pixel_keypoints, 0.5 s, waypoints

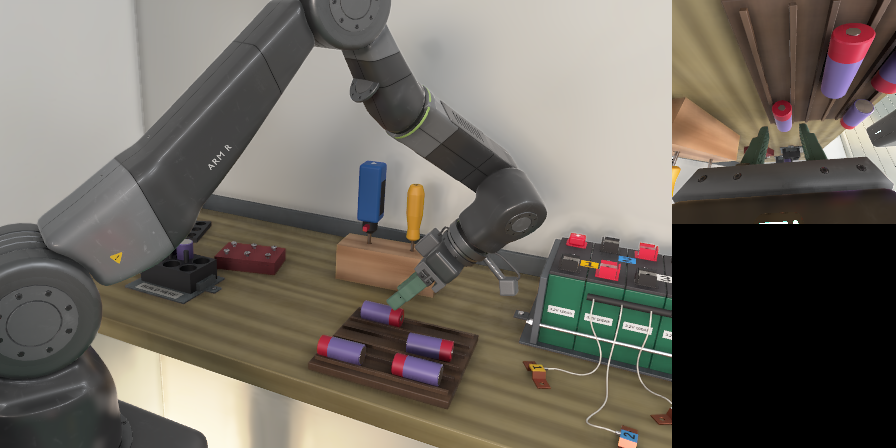R 103 110 931, -62 60 50, -41 29 -87, 43. Base. Camera 477, 4 -94 -33

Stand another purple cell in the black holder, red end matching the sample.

R617566511568618510556642511 B500500500
